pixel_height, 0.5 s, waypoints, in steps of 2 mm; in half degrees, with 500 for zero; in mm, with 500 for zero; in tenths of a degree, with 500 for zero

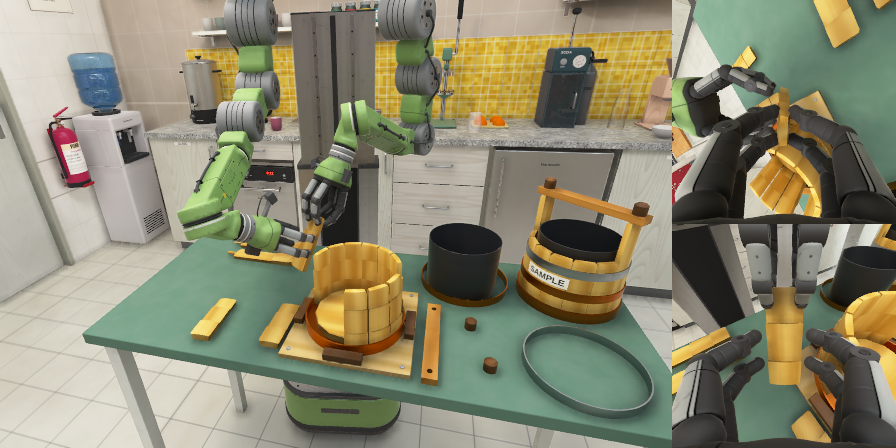R -100 418 797, 65 50 57, 66 -1 -75, 48, tips 18 -32 146, 18 32 146, -18 32 146, -18 -32 146. L -58 378 831, -39 87 -31, 66 50 56, 7, tips 19 12 147, 18 -11 147, -18 -11 146, -18 12 146. Base. Camera 1370, -2 43 90, 100 4 0

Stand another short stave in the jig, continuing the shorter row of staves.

R272253473471489512501t500499500i500501500m500500500r500500500 L305224495508493495493t500491496i500514494m500513495r500486494 B500500500
